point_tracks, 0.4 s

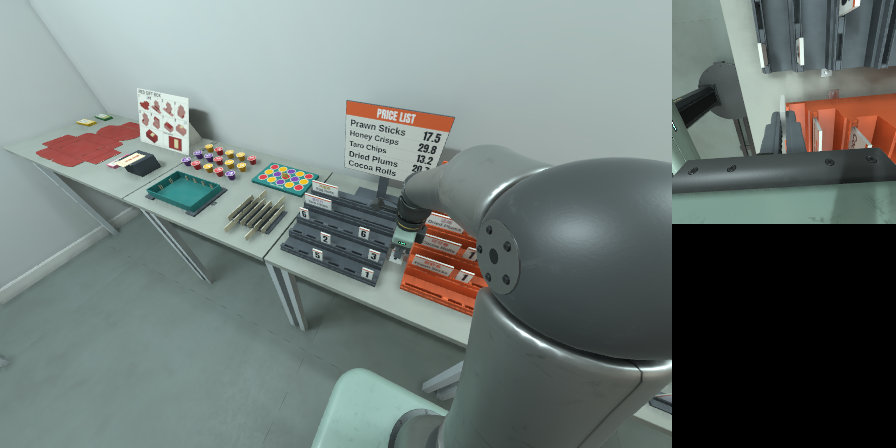R 177 80 634, 0 68 73, 42 -66 62, 5. Base. Camera 684, 0 -68 -73
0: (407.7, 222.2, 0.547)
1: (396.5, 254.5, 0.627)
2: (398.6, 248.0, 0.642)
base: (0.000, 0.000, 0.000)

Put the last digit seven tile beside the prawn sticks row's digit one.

0: (451.7, 223.8, 0.522)
1: (434.4, 256.6, 0.603)
2: (435.5, 251.1, 0.615)
